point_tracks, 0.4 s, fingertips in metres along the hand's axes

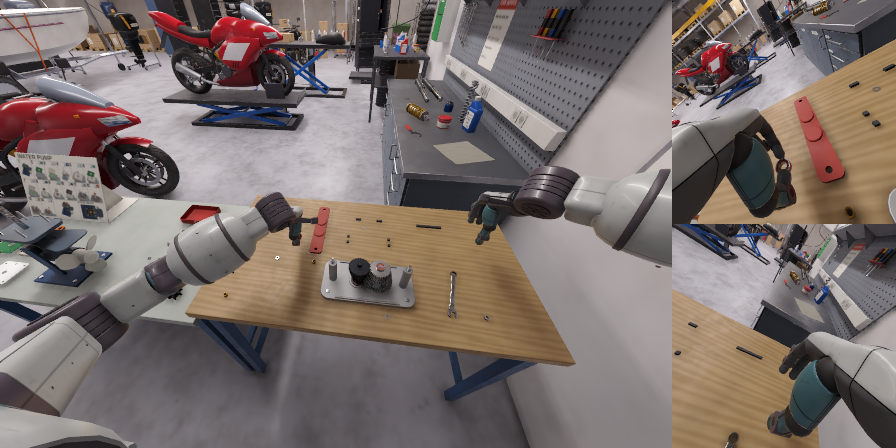R 439 14 690, 1 71 70, 29 -67 68, 68, tips 21 13 153, 34 102 155, 9 102 154. L -141 44 824, 1 71 71, 6 71 -71, 11, tips 24 -35 134, 26 -76 136, 9 -56 78. Base. Camera 670, 0 -72 -70
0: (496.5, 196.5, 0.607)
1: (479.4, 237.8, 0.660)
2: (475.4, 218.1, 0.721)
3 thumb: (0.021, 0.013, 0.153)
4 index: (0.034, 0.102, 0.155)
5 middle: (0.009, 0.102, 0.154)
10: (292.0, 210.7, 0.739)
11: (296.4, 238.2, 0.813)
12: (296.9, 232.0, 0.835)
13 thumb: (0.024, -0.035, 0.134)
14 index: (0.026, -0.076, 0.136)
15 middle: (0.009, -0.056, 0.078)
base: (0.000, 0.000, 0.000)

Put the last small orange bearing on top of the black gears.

0: (496.6, 196.4, 0.606)
1: (479.4, 237.8, 0.660)
2: (475.4, 218.0, 0.721)
10: (314.1, 211.9, 0.669)
11: (316.5, 240.9, 0.746)
12: (316.9, 236.4, 0.761)
13 thumb: (0.024, -0.039, 0.131)
14 index: (0.027, -0.071, 0.133)
